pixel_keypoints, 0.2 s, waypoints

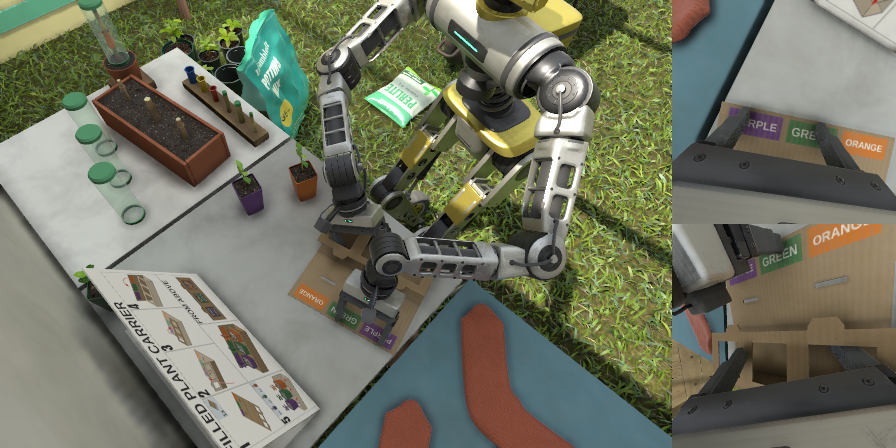R 65 68 935, 26 82 50, -83 -7 55, 110. L 51 212 883, -20 76 62, -86 -44 26, 90. Base. Camera 882, 0 -52 -86

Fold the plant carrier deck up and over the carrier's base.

R513480510556552504503544509 L532596491497633497543673496 B500500500
